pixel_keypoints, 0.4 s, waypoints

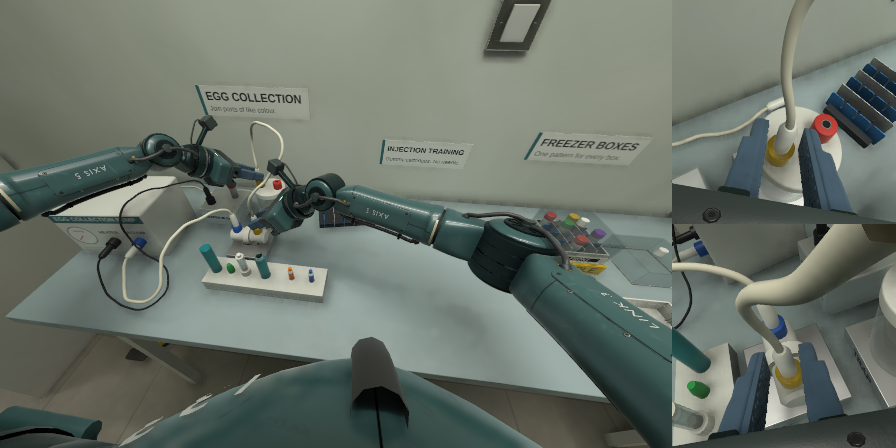R -185 -9 559, -80 25 55, 28 -66 70, 24. L -210 -130 619, 61 2 79, 68 51 -53, 25. Base. Camera 482, 0 -72 -69

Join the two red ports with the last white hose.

R511449331463489371475468386 L297383235373425279365409295 B500500500
